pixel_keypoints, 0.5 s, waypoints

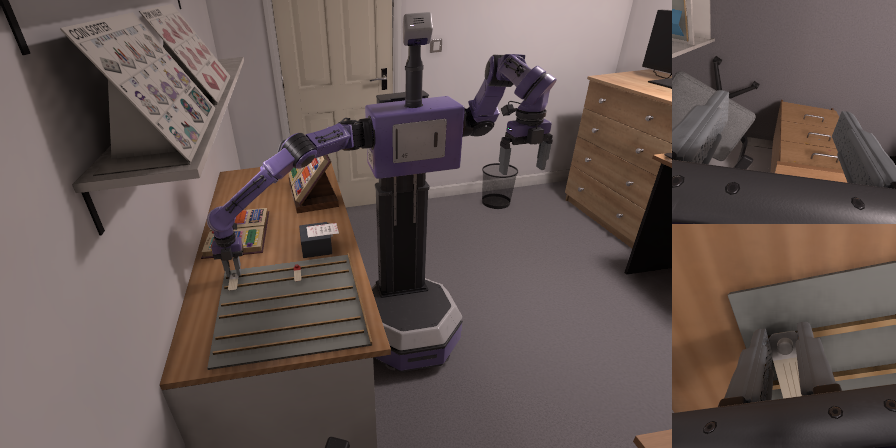R -355 165 1458, 8 86 51, 99 -13 6, 25. L 496 -153 1120, 8 86 51, 99 -13 7, 94. Base. Camera 884, -8 -86 -51

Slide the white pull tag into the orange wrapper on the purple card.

R390526500393570501402569500 L691347500 B500500500
